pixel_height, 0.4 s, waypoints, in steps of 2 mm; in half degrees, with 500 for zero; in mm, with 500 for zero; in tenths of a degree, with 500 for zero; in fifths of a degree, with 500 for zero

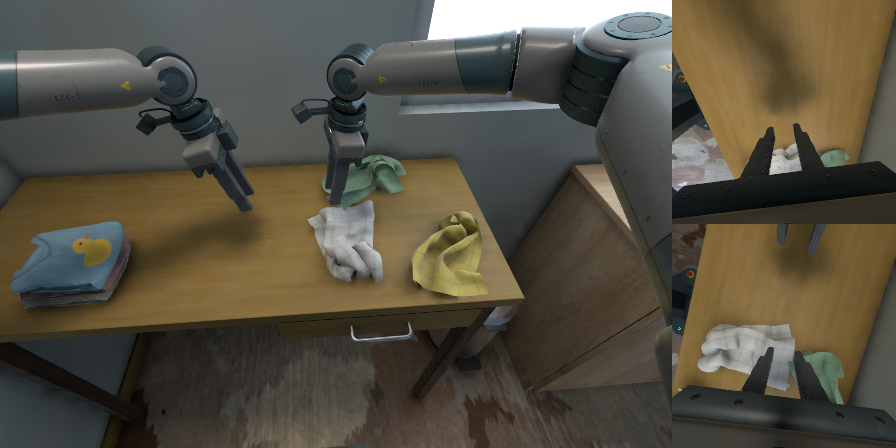R -6 494 523, -13 99 -2, -20 -1 98, 38. L -184 470 480, 25 97 1, -10 1 99, 35. Base. Head -5 49. Camera 1419, 0 76 66, 100 0 0

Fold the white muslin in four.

R330193457507440495503 L247196473497486498497 B500500500 E500500
